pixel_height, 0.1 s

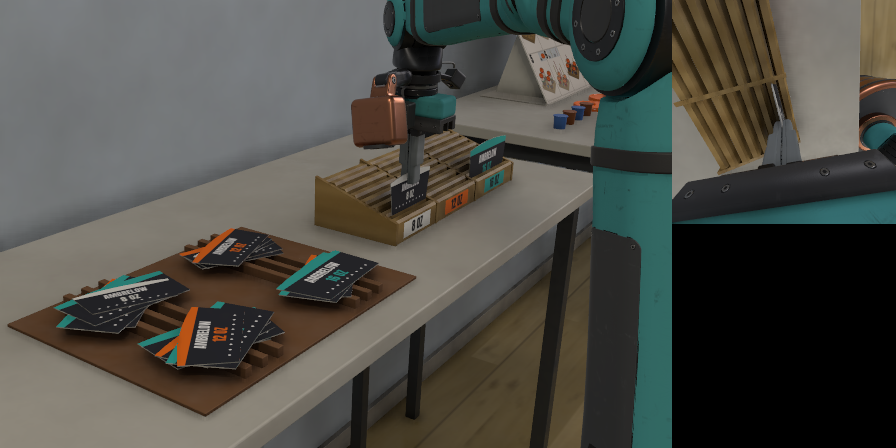R 118 344 1159, 0 100 0, 82 0 -57, 0. Camera 430, 1 34 94, 100 -2 0

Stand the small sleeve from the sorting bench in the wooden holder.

R409187065
